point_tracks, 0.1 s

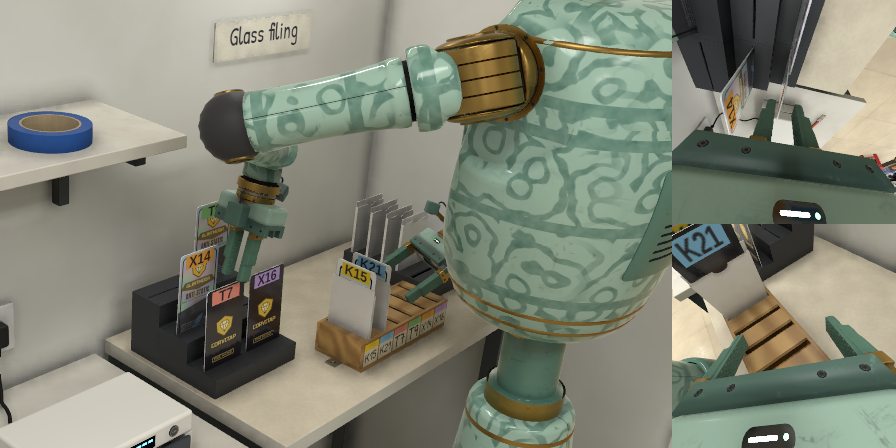R 116 110 1838, -81 56 -15, -42 -38 82, 110. L -161 75 1564, -26 95 17, 77 31 -56, 24. Base. Camera 875, 10 -92 -38
0: (445.9, 245.1, 1.857)
1: (412.4, 296.0, 1.785)
2: (380.2, 266.6, 1.892)
10: (253.9, 198.9, 1.544)
11: (245.1, 274.2, 1.552)
12: (225.8, 265.0, 1.576)
base: (0.000, 0.000, 0.000)

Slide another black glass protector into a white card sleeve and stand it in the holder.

0: (455.3, 243.1, 1.871)
1: (413.7, 289.9, 1.810)
2: (391.6, 260.5, 1.924)
10: (253.9, 198.9, 1.544)
11: (245.0, 274.2, 1.552)
12: (225.7, 265.0, 1.576)
